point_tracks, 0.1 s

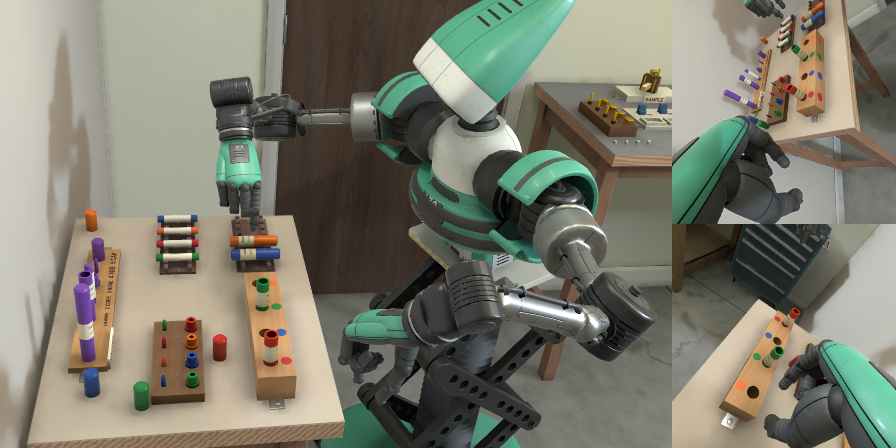R -149 -12 1336, 1 86 51, 17 50 -85, 18, tips 15 24 124, 15 70 126, 6 43 74, -10 40 66, -21 39 59. L 44 202 953, -23 89 40, 66 45 -61, 14, tips 15 -26 125, 15 -67 126, 6 -43 74, -10 -40 66, -22 -39 59. Base. Camera 843, 9 -85 -51
0: (246.6, 154.8, 1.274)
1: (250.2, 210.8, 1.352)
2: (251.9, 221.4, 1.319)
3: (0.015, 0.024, 0.124)
4: (0.015, 0.070, 0.126)
5: (0.006, 0.043, 0.074)
6: (-0.010, 0.040, 0.066)
7: (-0.021, 0.039, 0.059)
10: (394.7, 302.2, 0.905)
11: (379.4, 390.1, 0.943)
12: (360.8, 374.5, 0.964)
13: (0.015, -0.026, 0.125)
14: (0.015, -0.067, 0.126)
15: (0.006, -0.043, 0.074)
16: (-0.010, -0.040, 0.066)
17: (-0.022, -0.039, 0.059)
base: (0.000, 0.000, 0.000)

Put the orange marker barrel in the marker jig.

0: (230.1, 160.4, 1.330)
1: (246.3, 211.5, 1.411)
2: (247.8, 221.9, 1.379)
4: (0.015, 0.069, 0.126)
5: (0.006, 0.044, 0.073)
7: (-0.022, 0.039, 0.059)
10: (394.8, 302.0, 0.905)
11: (379.5, 389.9, 0.943)
12: (361.0, 374.5, 0.964)
13: (0.014, -0.026, 0.124)
15: (0.006, -0.044, 0.075)
17: (-0.021, -0.039, 0.059)
